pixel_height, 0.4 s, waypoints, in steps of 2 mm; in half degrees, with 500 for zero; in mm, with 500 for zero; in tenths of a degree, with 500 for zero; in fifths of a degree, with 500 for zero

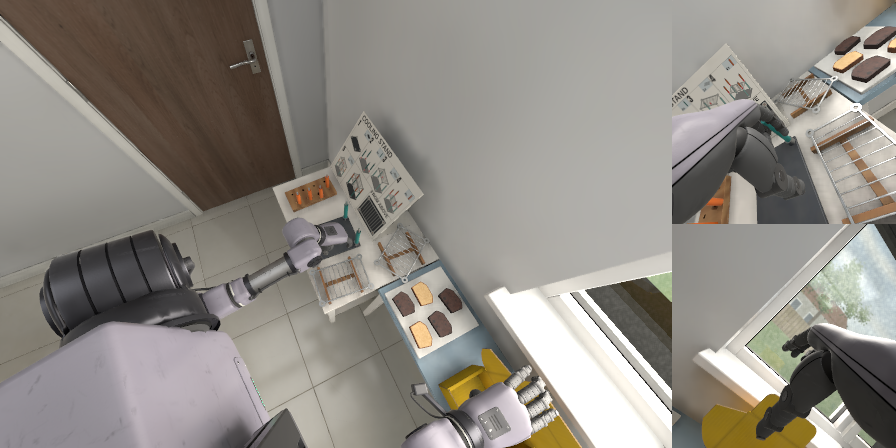R 339 594 -83, 65 75 16, 66 -65 37, 96, tips 15 -12 123, 26 105 124, 5 106 125, -16 106 122, -40 102 103. L 4 811 294, 2 100 0, -91 2 -42, 45, tips 15 -6 125, 24 -87 126, 5 -44 74, -11 -40 66, -27 -38 59. Base. Head 55 65. Camera 1722, 0 90 43, 100 0 0

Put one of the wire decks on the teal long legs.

R502385564 L331275428500500501509t500506500i501494500m500500499r500500500l500500500 B500500500 E499500
